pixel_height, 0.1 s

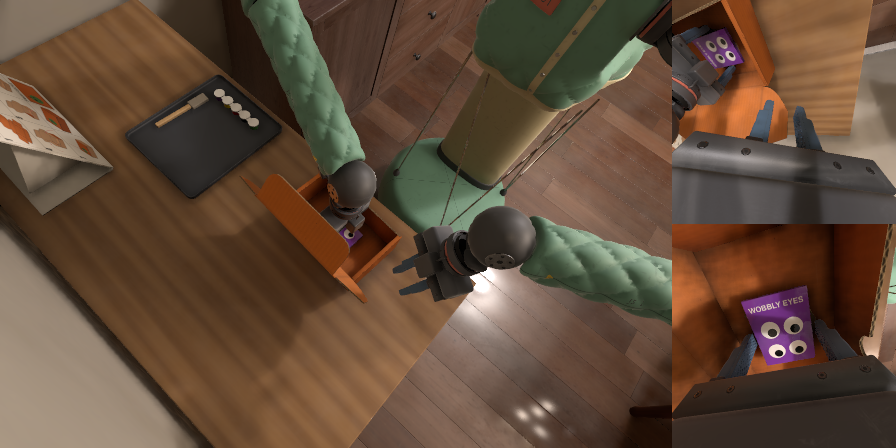R 98 839 381, -1 100 1, 72 0 70, 82. L 198 682 218, -42 91 -2, 26 10 -96, 29. Base. Camera 866, 10 90 42, 99 -11 0

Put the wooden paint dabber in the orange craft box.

R336229027500500500500 L403279185 B500500500
